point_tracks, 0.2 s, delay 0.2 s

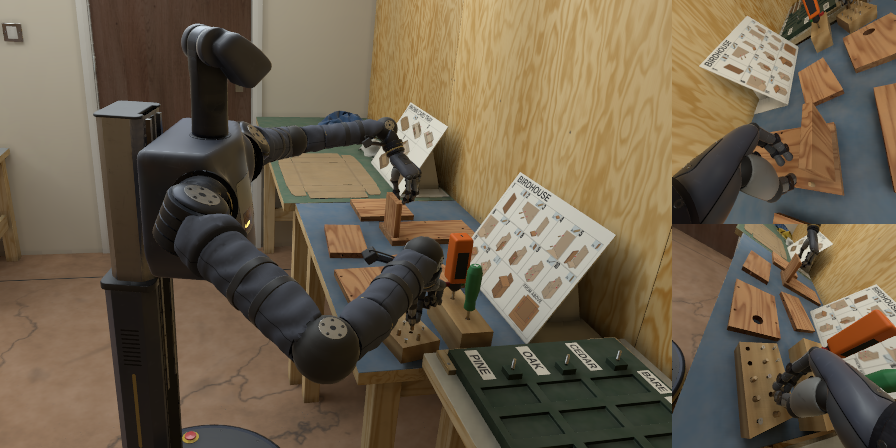R 161 197 1219, -6 92 39, 29 -36 89, 0, tips 15 41 124, 24 53 126, 6 55 125, -10 40 64, -22 40 58. L 205 -80 1802, -6 92 39, -68 -32 66, 17, tips 15 -31 124, 24 -63 125, 6 -63 125, -10 -40 66, -21 -39 59. Base. Camera 723, 6 -92 -39
0: (418.3, 266.1, 1.172)
1: (411.1, 319.4, 1.210)
2: (412.7, 314.6, 1.228)
3: (0.015, 0.041, 0.124)
4: (0.024, 0.053, 0.126)
5: (0.006, 0.055, 0.125)
6: (-0.010, 0.040, 0.064)
7: (-0.022, 0.040, 0.058)
10: (404.9, 160.0, 1.755)
11: (396.5, 195.5, 1.814)
12: (405.5, 199.0, 1.790)
13: (0.015, -0.031, 0.124)
14: (0.024, -0.063, 0.125)
15: (0.006, -0.063, 0.125)
16: (-0.010, -0.040, 0.066)
17: (-0.021, -0.039, 0.059)
base: (0.000, 0.000, 0.000)

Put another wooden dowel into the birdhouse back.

0: (420.7, 245.7, 1.154)
1: (413.3, 300.4, 1.192)
2: (414.9, 295.8, 1.210)
3: (0.016, 0.044, 0.123)
4: (0.024, 0.051, 0.125)
5: (0.006, 0.054, 0.125)
6: (-0.010, 0.040, 0.063)
7: (-0.021, 0.040, 0.058)
10: (404.9, 160.0, 1.755)
11: (396.4, 195.5, 1.814)
12: (405.6, 199.0, 1.789)
13: (0.015, -0.031, 0.125)
15: (0.006, -0.062, 0.125)
